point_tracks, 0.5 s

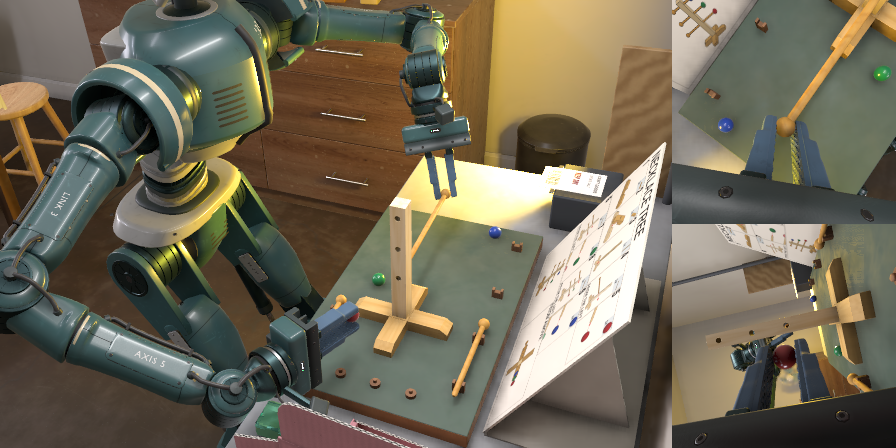R 18 134 1056, 73 -42 53, 5 82 57, 22. L 189 -57 1289, 18 97 14, -98 16 15, 16. Base. Camera 853, -6 -81 -58
0: (281.8, 361.7, 0.992)
1: (346.8, 306.8, 1.044)
2: (348.0, 328.8, 1.068)
10: (432.8, 121.1, 1.271)
11: (434.0, 191.8, 1.291)
12: (454.7, 188.3, 1.286)
base: (0.000, 0.000, 0.000)

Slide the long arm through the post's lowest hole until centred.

0: (281.9, 361.8, 0.992)
1: (347.3, 312.6, 1.050)
2: (347.8, 323.2, 1.062)
10: (430.8, 125.6, 1.260)
11: (436.4, 196.1, 1.279)
12: (448.3, 194.2, 1.276)
